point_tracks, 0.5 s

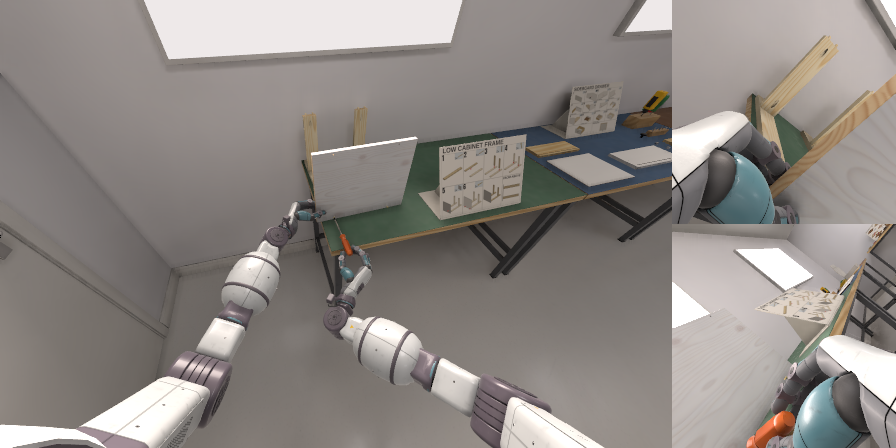R 51 110 903, -29 -68 67, 94 -33 8, 23, tips 22 36 153, 34 79 155, 9 79 154. L -65 -58 995, 88 -12 45, 42 65 -63, 12, tips 22 -42 153, 33 -74 154, 9 -75 154. Base. Head 2 46. Camera 1536, 0 -70 -72
0: (360.0, 279.0, 0.822)
1: (343.1, 254.2, 0.901)
2: (353.8, 250.3, 0.904)
3: (0.022, 0.036, 0.153)
4: (0.034, 0.079, 0.155)
5: (0.009, 0.079, 0.154)
10: (291.4, 212.0, 0.941)
11: (320.8, 211.4, 0.985)
12: (317.9, 206.6, 1.005)
13: (0.022, -0.042, 0.153)
14: (0.033, -0.074, 0.154)
15: (0.009, -0.075, 0.154)
base: (0.000, 0.000, 0.000)
head: (0.036, 0.802)

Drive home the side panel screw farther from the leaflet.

0: (360.1, 279.0, 0.822)
1: (343.8, 254.0, 0.901)
2: (353.2, 250.6, 0.904)
3: (0.022, 0.041, 0.152)
4: (0.034, 0.075, 0.154)
5: (0.009, 0.072, 0.154)
10: (291.5, 212.1, 0.941)
11: (320.4, 210.6, 0.989)
12: (318.5, 207.6, 1.002)
13: (0.024, -0.066, 0.143)
14: (0.031, -0.057, 0.148)
15: (0.008, -0.059, 0.146)
